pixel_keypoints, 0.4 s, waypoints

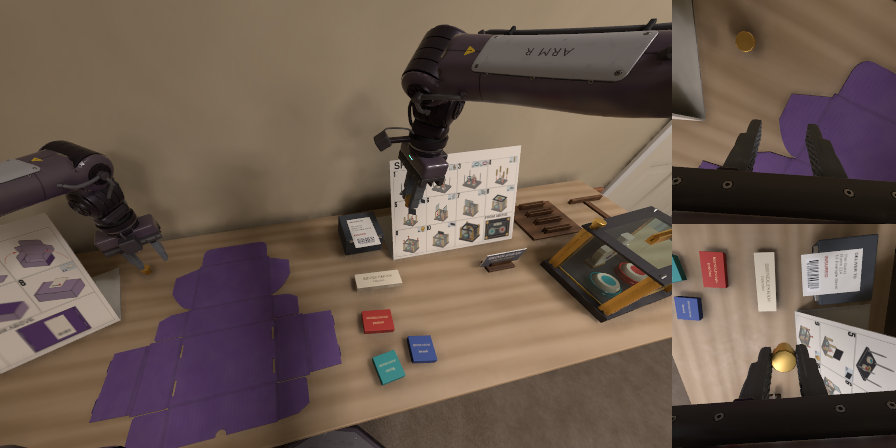R 168 -58 564, 0 70 72, -20 -70 68, 23. L -472 92 643, 0 70 71, 85 -38 37, 44. Base. Head 3 46. Camera 642, 0 -70 -72

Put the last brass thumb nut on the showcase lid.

R587388501576468506570454495 L272510605313545590287559595 B500500500 E501500
